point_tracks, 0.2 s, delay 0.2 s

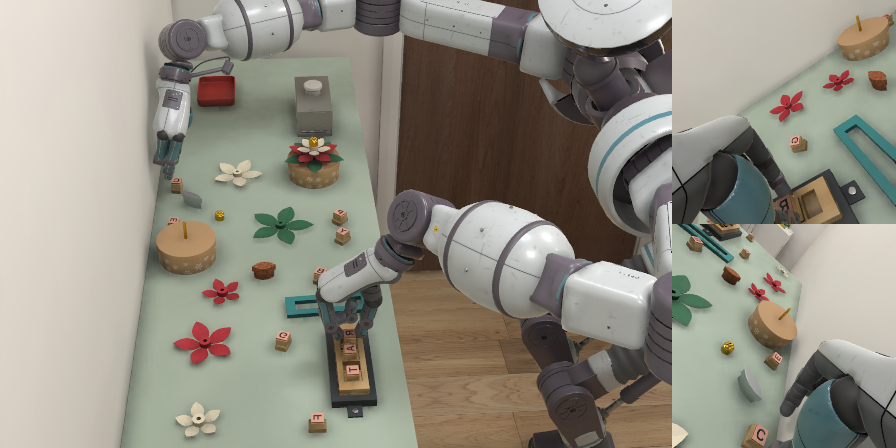R -339 -123 1912, -19 78 60, -8 60 -80, 17, tips 21 32 153, 23 85 155, 9 54 93. L 20 174 1530, 3 81 59, 99 -11 10, 6, tips 21 -38 153, 24 -74 155, 9 -54 82. Base. Camera 1920, 1 -80 -60
0: (174.9, 113.7, 1.840)
1: (172.1, 158.3, 1.927)
2: (168.1, 168.1, 1.898)
3: (0.021, 0.032, 0.153)
4: (0.023, 0.085, 0.155)
5: (0.009, 0.054, 0.093)
10: (345.3, 272.2, 1.459)
11: (354.9, 327.9, 1.531)
12: (339.6, 329.8, 1.529)
13: (0.021, -0.038, 0.153)
14: (0.024, -0.074, 0.155)
15: (0.009, -0.054, 0.082)
base: (0.000, 0.000, 0.000)

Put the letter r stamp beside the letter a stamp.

0: (174.9, 113.6, 1.840)
1: (172.2, 158.3, 1.927)
2: (168.1, 168.0, 1.897)
4: (0.023, 0.084, 0.155)
10: (345.2, 277.4, 1.466)
11: (353.1, 332.8, 1.538)
12: (341.1, 334.3, 1.536)
13: (0.022, -0.044, 0.152)
14: (0.025, -0.069, 0.153)
15: (0.009, -0.054, 0.081)
